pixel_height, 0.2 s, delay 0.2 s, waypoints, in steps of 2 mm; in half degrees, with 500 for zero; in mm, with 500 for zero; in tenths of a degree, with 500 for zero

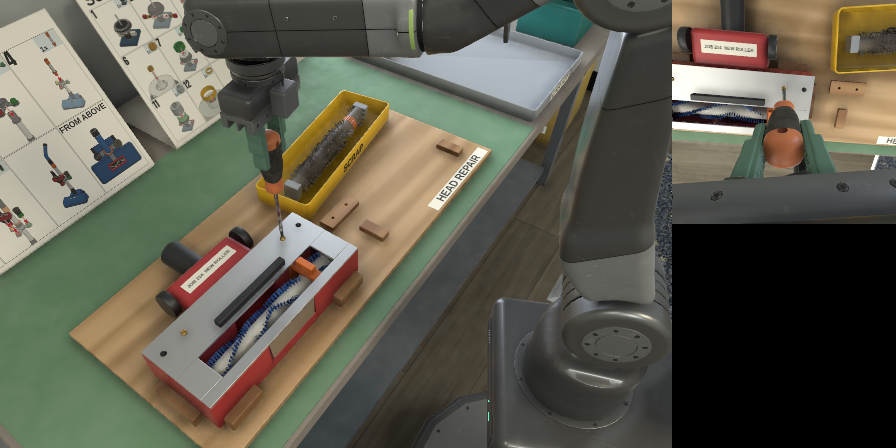R -106 478 571, -1 100 0, 45 1 89, 31. Base. Camera 1600, -3 74 67, 100 3 0

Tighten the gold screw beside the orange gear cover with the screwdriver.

R270155558500553500491 B500500500
